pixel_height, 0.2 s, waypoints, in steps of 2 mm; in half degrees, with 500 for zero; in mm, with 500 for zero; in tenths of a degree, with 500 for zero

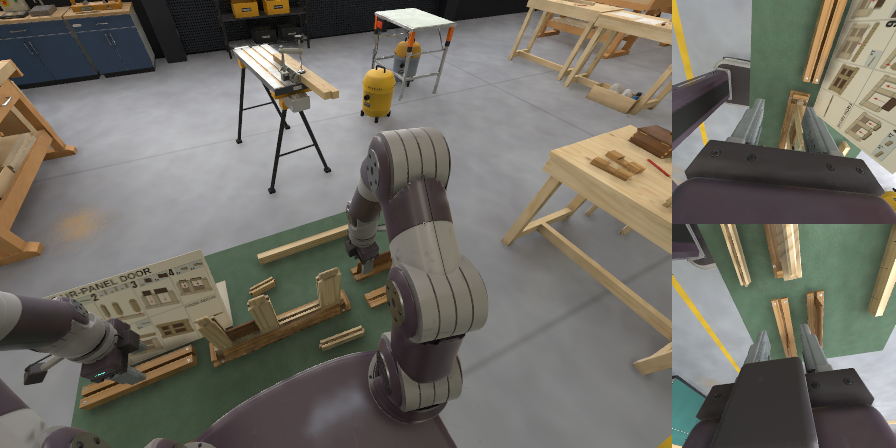R 78 664 432, 7 100 4, -40 -1 92, 44. L -430 634 155, 1 100 0, -40 1 92, 54. Base. Camera 1699, 0 75 66, 100 0 0

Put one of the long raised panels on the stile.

R378259509501500499500 L136362533500500500500 B500500500
